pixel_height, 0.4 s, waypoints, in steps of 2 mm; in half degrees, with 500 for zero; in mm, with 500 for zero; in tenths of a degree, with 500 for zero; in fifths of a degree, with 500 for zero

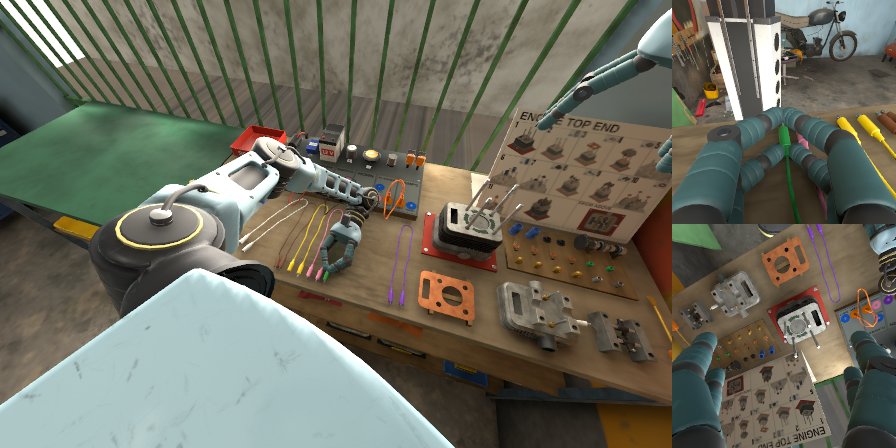R 354 172 272, 0 100 0, -74 0 68, 112, tips 19 -66 131, 19 66 131, -19 66 131, -19 -66 131. L -17 554 264, -44 26 -86, -89 0 46, 0, tips 19 4 132, 19 -7 133, -19 -7 130, -19 12 131. Base. Head 43 54. Camera 1400, 0 81 59, 100 0 0

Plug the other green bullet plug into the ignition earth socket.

R606132614500500500500 L329265426500500499501t500490496i500515492m500509497r500487496 B500500500 E498499
